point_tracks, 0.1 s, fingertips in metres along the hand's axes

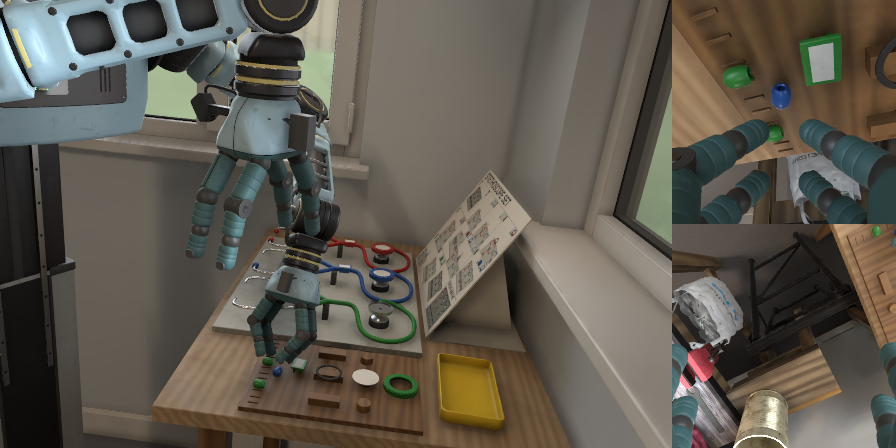R -76 9 552, -9 95 31, 54 -21 81, 112, tips 19 -66 131, 19 66 131, -19 66 131, -19 -66 131. L -94 200 881, -27 95 -13, 91 20 -36, 17, tips 19 17 131, 19 -17 131, -19 -17 131, -19 18 131. Base. Camera 522, 9 -95 -31
0: (265.0, 109.5, 0.515)
1: (209.9, 248.7, 0.498)
2: (298.0, 218.2, 0.605)
3 thumb: (0.019, -0.066, 0.131)
4 index: (0.019, 0.066, 0.131)
5 middle: (-0.019, 0.066, 0.131)
6 ring: (-0.019, -0.066, 0.131)
10: (296.4, 276.3, 0.897)
11: (285.7, 353.3, 0.875)
12: (265.2, 346.5, 0.888)
13 thumb: (0.019, 0.017, 0.131)
14 index: (0.019, -0.017, 0.131)
15 middle: (-0.019, -0.017, 0.131)
16 ring: (-0.019, 0.018, 0.131)
base: (0.000, 0.000, 0.000)

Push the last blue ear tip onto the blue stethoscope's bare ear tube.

0: (265.0, 109.6, 0.515)
1: (210.0, 248.8, 0.498)
2: (298.0, 218.3, 0.605)
10: (296.3, 277.3, 0.898)
11: (285.6, 354.2, 0.875)
12: (265.0, 347.4, 0.888)
